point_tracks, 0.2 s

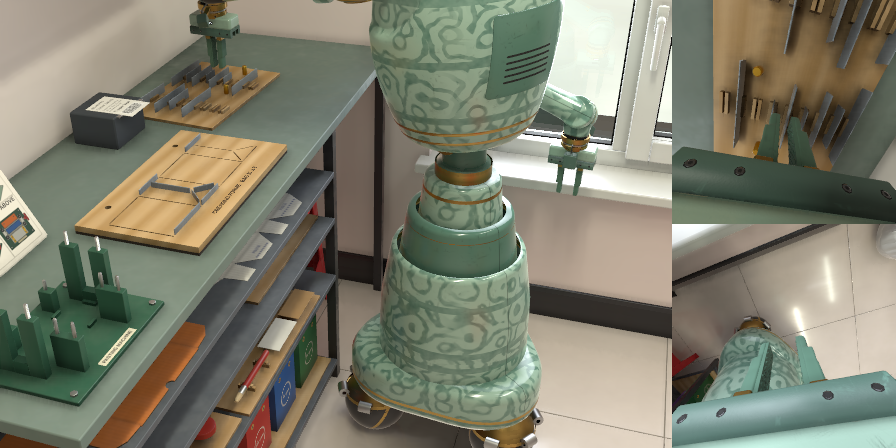R 586 -90 2247, 0 85 52, 92 21 -34, 30. L -288 -395 2166, 2 85 52, -92 -19 34, 12. Base. Camera 1652, -2 -85 -52
0: (573.1, 144.8, 2.185)
1: (556.7, 185.6, 2.256)
2: (576.6, 189.4, 2.239)
10: (212.5, 13.2, 2.103)
11: (211.4, 60.3, 2.172)
12: (222.8, 61.9, 2.161)
base: (0.000, 0.000, 0.000)

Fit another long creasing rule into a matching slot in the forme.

0: (573.2, 144.8, 2.185)
1: (556.7, 185.6, 2.255)
2: (576.6, 189.4, 2.238)
10: (212.9, 15.1, 2.118)
11: (211.5, 61.7, 2.187)
12: (222.9, 63.5, 2.176)
